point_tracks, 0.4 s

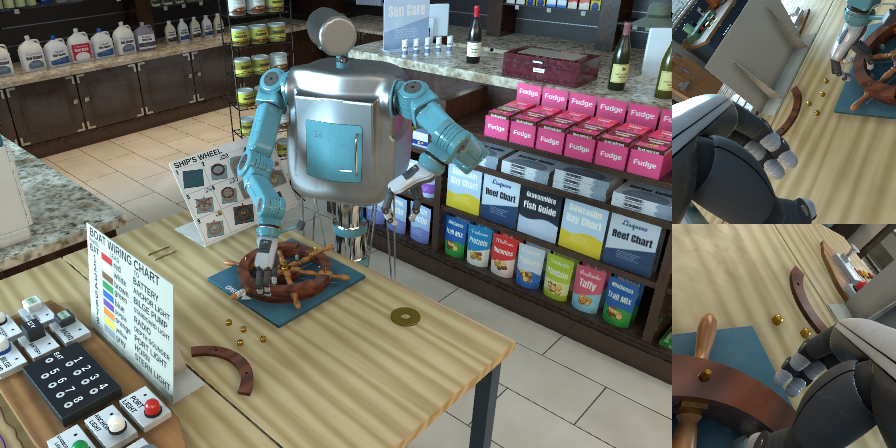R -184 175 1678, 5 89 46, -25 45 -86, 46, tips 15 16 125, 21 77 125, 4 77 125. L 161 -17 1441, 3 89 46, 98 -12 16, 30, tips 15 -24 124, 21 -69 125, 4 -70 125. Base. Camera 991, -3 -88 -47
0: (265.0, 248.1, 1.623)
1: (273.3, 279.0, 1.706)
2: (265.2, 291.8, 1.650)
3: (0.015, 0.016, 0.125)
4: (0.021, 0.077, 0.125)
5: (0.004, 0.077, 0.125)
10: (403.1, 169.9, 1.385)
11: (412.0, 214.9, 1.445)
12: (391.8, 217.3, 1.437)
13: (0.015, -0.024, 0.124)
14: (0.021, -0.069, 0.125)
15: (0.004, -0.070, 0.125)
base: (0.000, 0.000, 0.000)

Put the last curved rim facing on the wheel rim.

0: (264.2, 241.8, 1.614)
1: (272.5, 273.2, 1.697)
2: (264.6, 285.8, 1.641)
3: (0.015, 0.017, 0.125)
10: (403.1, 169.9, 1.385)
11: (412.1, 214.9, 1.445)
12: (391.8, 217.3, 1.437)
15: (0.004, -0.069, 0.125)
